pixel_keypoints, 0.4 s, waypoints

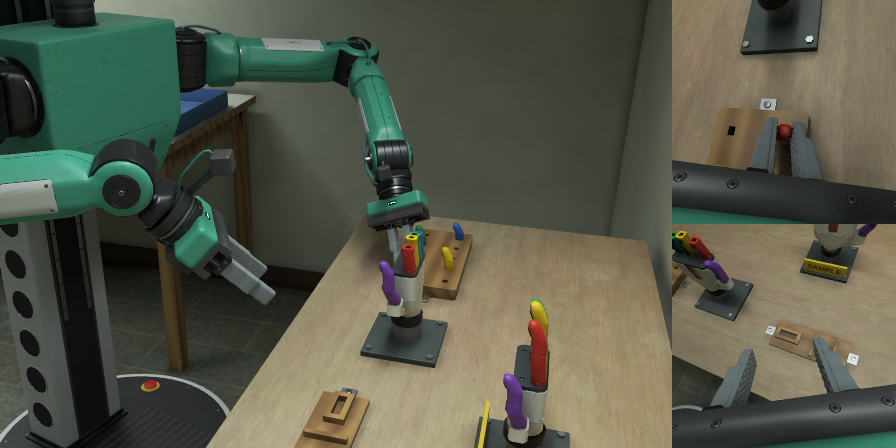R -96 71 915, 68 59 43, 23 38 -89, 58. L 127 66 1369, 10 93 -34, -89 24 39, 14. Base. Camera 1431, 1 -92 -39

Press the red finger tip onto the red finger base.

R349498500 L562390457565482454576478458 B500500500
